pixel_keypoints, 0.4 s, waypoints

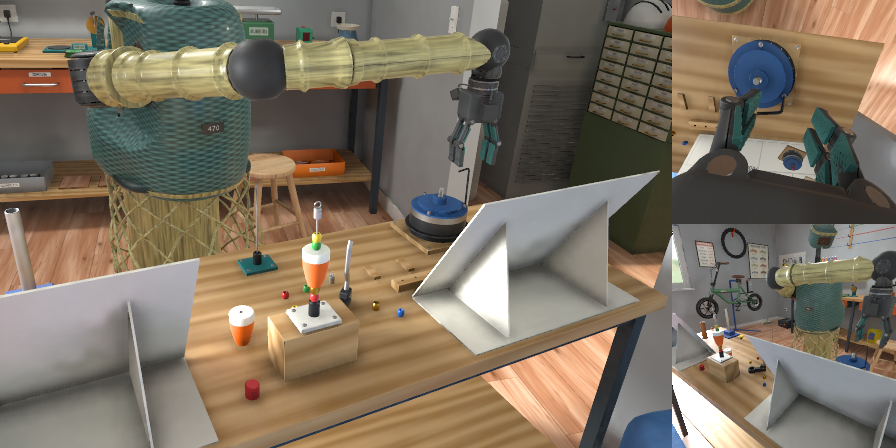R 307 -153 1283, -4 90 44, 96 -9 28, 67. Camera 613, 5 -90 -44

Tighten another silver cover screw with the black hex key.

R642319500629406481638390518
